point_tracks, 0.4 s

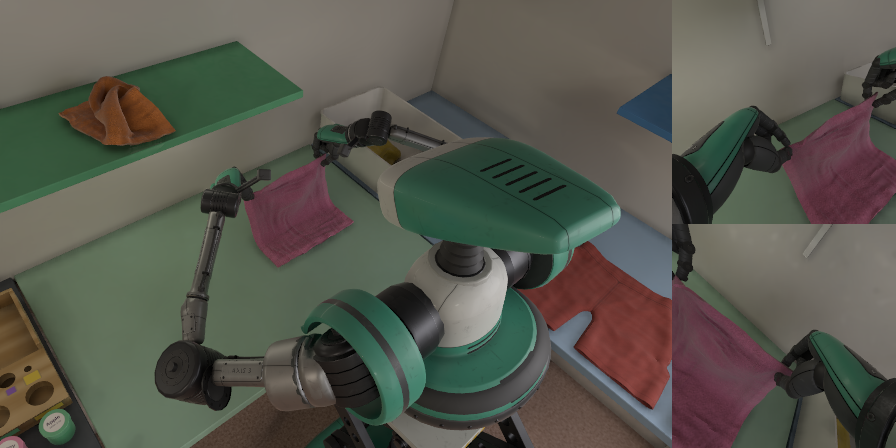R -39 -169 1330, -26 57 78, -76 -62 20, 0, tips 16 39 123, 17 53 124, 7 45 63, -10 43 56, -22 42 51. L -209 -73 1218, 28 30 91, 45 80 -41, 0, tips 15 -42 123, 17 -57 125, 6 -45 63, -10 -43 56, -22 -42 51. Base. Camera 1015, 9 -68 -72
0: (331.9, 126.8, 1.236)
1: (323.2, 161.6, 1.328)
2: (317.5, 157.0, 1.332)
3: (0.016, 0.039, 0.123)
4: (0.017, 0.053, 0.124)
5: (0.007, 0.045, 0.063)
6: (-0.010, 0.043, 0.056)
7: (-0.022, 0.042, 0.051)
10: (224.9, 173.5, 1.109)
11: (250.5, 196.1, 1.214)
12: (247.3, 189.8, 1.222)
13: (0.015, -0.042, 0.123)
14: (0.017, -0.057, 0.125)
15: (0.006, -0.045, 0.063)
16: (-0.010, -0.043, 0.056)
17: (-0.022, -0.042, 0.051)
base: (0.000, 0.000, 0.000)

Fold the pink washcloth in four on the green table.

0: (327.0, 130.2, 1.261)
1: (318.0, 163.8, 1.353)
2: (312.5, 159.2, 1.357)
3: (0.017, 0.051, 0.118)
4: (0.019, 0.041, 0.119)
5: (0.006, 0.044, 0.063)
6: (-0.011, 0.042, 0.056)
7: (-0.021, 0.042, 0.051)
10: (221.1, 176.0, 1.134)
11: (246.1, 197.6, 1.240)
12: (243.1, 191.3, 1.248)
13: (0.017, -0.053, 0.118)
14: (0.019, -0.043, 0.119)
16: (-0.010, -0.044, 0.056)
17: (-0.021, -0.042, 0.051)
